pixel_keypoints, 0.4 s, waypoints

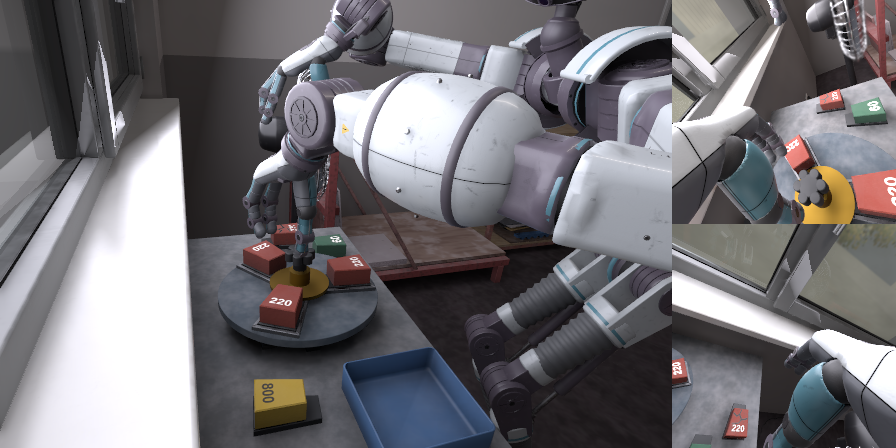R -77 -225 933, -6 91 41, -100 -7 2, 119, tips 21 -14 152, 30 130 154, 6 130 155. L -87 17 730, -6 91 42, 69 34 -64, 70, tips 22 -12 153, 29 -103 155, 6 -103 154. Camera 484, 6 -91 -41

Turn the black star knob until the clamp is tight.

R465251500 L450415504465532503432503503t500500500i500500500m500500500
